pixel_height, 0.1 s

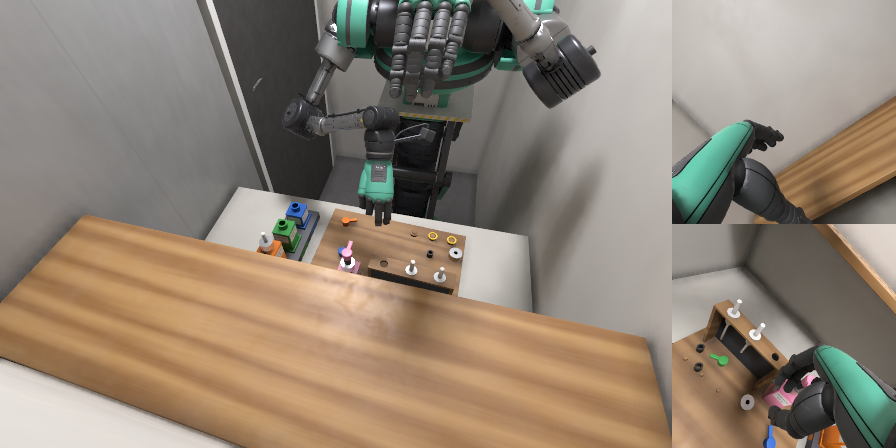R 65 629 519, -1 100 0, -13 0 -99, 24, tips 15 27 125, 23 67 125, 6 66 126, -10 40 66, -22 39 59. L 71 231 394, -14 87 -48, 24 50 83, 96, tips 15 12 123, 21 -106 124, 4 -106 125, -13 -107 122, -28 -104 102. Base. Camera 855, -6 78 62, 100 8 0

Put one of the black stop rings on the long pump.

R398219194500484500500t500499500i500500500m500500500l501500500 L405086624t500500500
